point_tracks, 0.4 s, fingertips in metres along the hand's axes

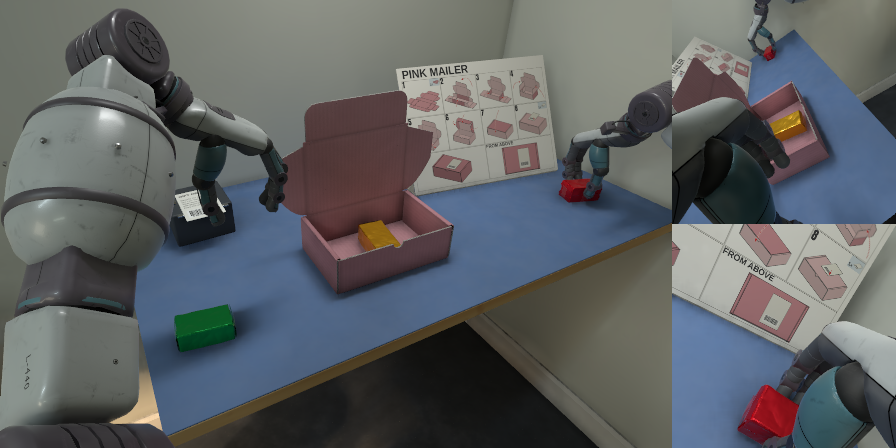R 575 -95 1078, 0 84 54, -16 -53 83, 40, tips 22 24 153, 30 85 155, 5 85 155. L -136 -27 677, 0 83 55, -85 29 -44, 61, tips 21 -17 153, 30 -99 155, 6 -99 154. Base. Camera 541, 0 -84 -54
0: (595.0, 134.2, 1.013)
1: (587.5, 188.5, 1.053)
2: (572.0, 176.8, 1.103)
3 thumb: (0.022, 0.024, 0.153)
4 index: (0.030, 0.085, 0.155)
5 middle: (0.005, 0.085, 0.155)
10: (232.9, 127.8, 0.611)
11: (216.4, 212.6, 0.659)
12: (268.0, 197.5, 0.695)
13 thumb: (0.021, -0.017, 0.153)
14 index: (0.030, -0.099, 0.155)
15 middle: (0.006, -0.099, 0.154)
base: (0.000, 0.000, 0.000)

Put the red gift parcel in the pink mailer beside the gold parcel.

0: (597.5, 126.4, 1.003)
1: (587.8, 180.0, 1.049)
2: (576.0, 171.4, 1.087)
3 thumb: (0.023, 0.041, 0.150)
4 index: (0.030, 0.077, 0.152)
5 middle: (0.006, 0.078, 0.153)
10: (232.9, 127.8, 0.611)
11: (216.3, 212.6, 0.659)
12: (268.1, 197.5, 0.695)
15 middle: (0.006, -0.100, 0.154)
